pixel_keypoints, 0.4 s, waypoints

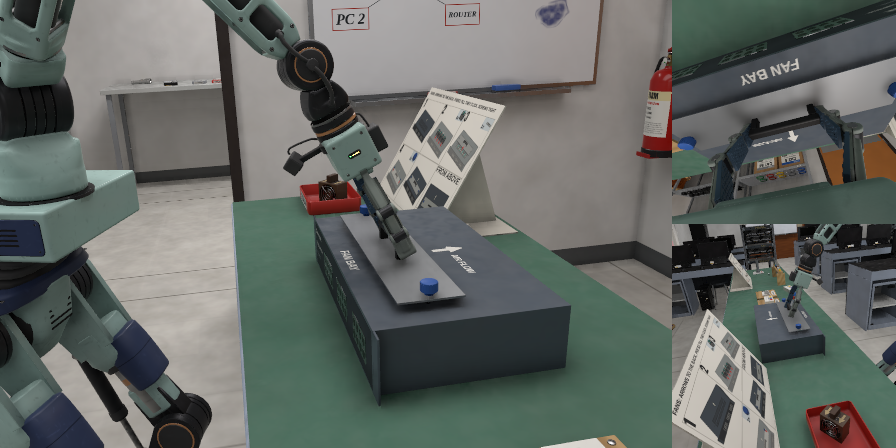R 88 17 884, 46 82 34, -17 -30 94, 102. Camera 332, -4 -95 -32

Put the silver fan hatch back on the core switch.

R521418501567536509547502495
